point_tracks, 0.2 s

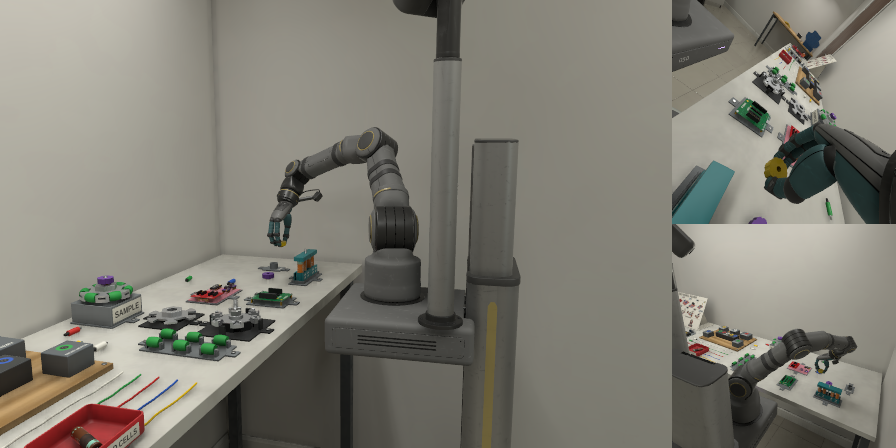R -157 50 1609, 0 99 17, -53 14 -84, 19, tips 13 22 104, 20 55 105, 5 54 105. Base. Camera 436, 0 -99 -16
0: (279.1, 198.9, 1.590)
1: (284.0, 239.5, 1.626)
2: (275.6, 241.8, 1.593)
3: (0.013, 0.022, 0.104)
4: (0.020, 0.055, 0.105)
5: (0.005, 0.054, 0.105)
base: (0.000, 0.000, 0.000)

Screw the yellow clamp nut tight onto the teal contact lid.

0: (286.8, 198.4, 1.604)
1: (289.2, 239.0, 1.635)
2: (285.6, 240.6, 1.612)
3: (0.015, 0.041, 0.099)
4: (0.018, 0.045, 0.102)
5: (0.005, 0.046, 0.102)
